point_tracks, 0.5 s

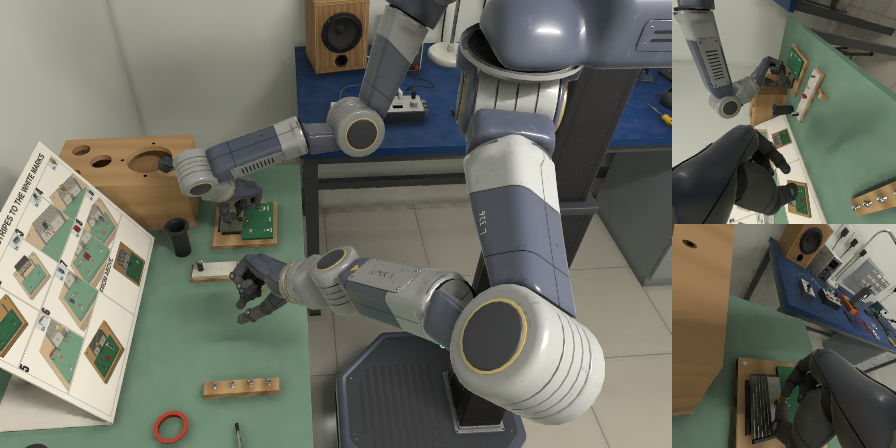R -212 -17 1208, -1 72 69, 47 -61 64, 1, tips 18 34 107, 19 55 108, 7 45 63, -10 43 56, -22 42 51. L -145 134 876, -67 64 38, 24 67 -71, 4, tips 15 -33 125, 16 -60 125, 6 -44 74, -10 -40 66, -21 -39 59. Base. Camera 855, 1 -72 -69
0: (231.0, 172.2, 1.125)
1: (234.6, 218.4, 1.201)
2: (240.3, 212.4, 1.215)
3: (0.018, 0.034, 0.107)
4: (0.019, 0.055, 0.108)
5: (0.007, 0.045, 0.063)
6: (-0.010, 0.043, 0.056)
7: (-0.022, 0.042, 0.051)
10: (291.8, 261.4, 0.831)
11: (244.0, 314.0, 0.867)
12: (242.1, 302.0, 0.884)
13: (0.015, -0.033, 0.125)
14: (0.016, -0.060, 0.125)
15: (0.006, -0.044, 0.074)
16: (-0.010, -0.040, 0.066)
17: (-0.021, -0.039, 0.059)
base: (0.000, 0.000, 0.000)

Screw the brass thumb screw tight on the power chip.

0: (231.4, 173.1, 1.126)
1: (234.8, 219.7, 1.201)
2: (241.5, 212.7, 1.217)
3: (0.018, 0.031, 0.107)
4: (0.019, 0.058, 0.108)
5: (0.007, 0.044, 0.064)
6: (-0.010, 0.043, 0.055)
10: (291.5, 261.6, 0.830)
11: (243.7, 314.2, 0.867)
12: (241.8, 302.3, 0.884)
13: (0.015, -0.032, 0.124)
14: (0.015, -0.061, 0.126)
15: (0.006, -0.044, 0.073)
